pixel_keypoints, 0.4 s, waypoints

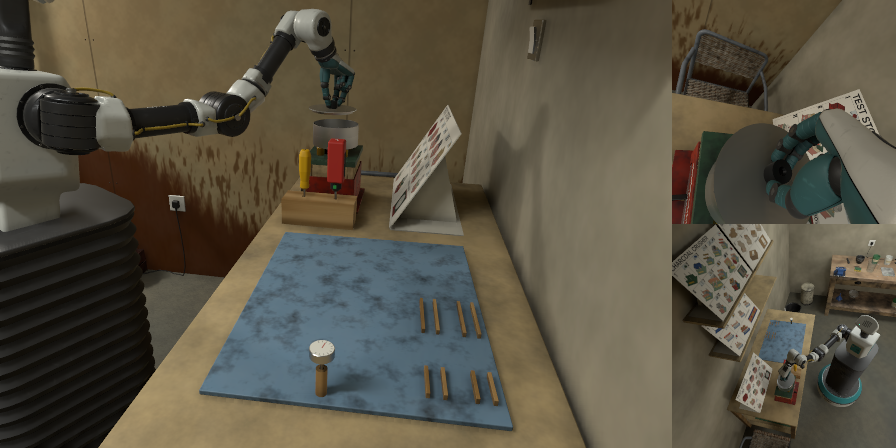R -8 -342 1318, -3 91 40, 62 -30 72, 17, tips 15 29 124, 24 62 125, 6 61 125, -10 43 56, -22 42 51. Base. Camera 505, 3 -92 -40

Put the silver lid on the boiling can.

R497250503494318507498316498t501513496i499493498m500494498r500499500l501499501
